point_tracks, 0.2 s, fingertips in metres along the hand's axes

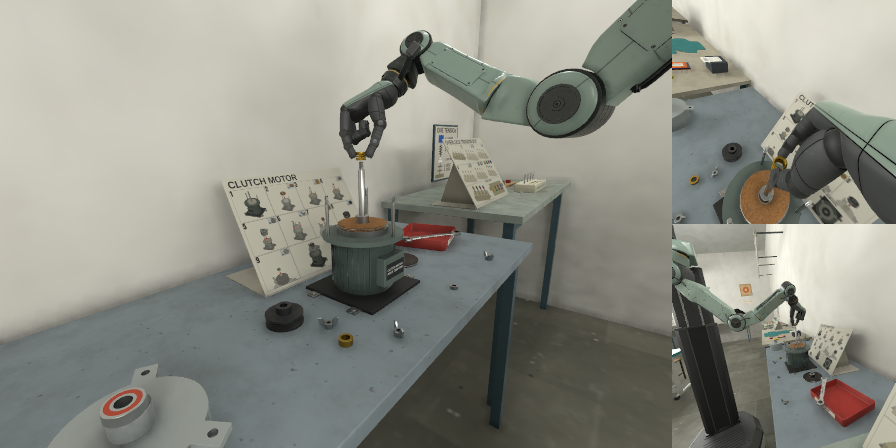R 53 -163 698, -4 99 -10, -97 -2 22, 9, tips 20 35 148, 21 72 150, 9 55 76, -13 51 67. Base. Camera 337, -4 -97 -24
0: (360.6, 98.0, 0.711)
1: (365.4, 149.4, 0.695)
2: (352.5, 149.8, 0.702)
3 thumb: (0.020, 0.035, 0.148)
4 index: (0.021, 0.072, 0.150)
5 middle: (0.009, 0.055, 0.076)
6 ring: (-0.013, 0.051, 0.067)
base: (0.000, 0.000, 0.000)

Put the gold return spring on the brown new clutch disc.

0: (360.6, 102.3, 0.713)
1: (363.4, 153.7, 0.699)
2: (354.5, 154.0, 0.703)
3 thumb: (0.020, 0.045, 0.146)
4 index: (0.023, 0.063, 0.147)
5 middle: (0.008, 0.054, 0.076)
6 ring: (-0.013, 0.051, 0.068)
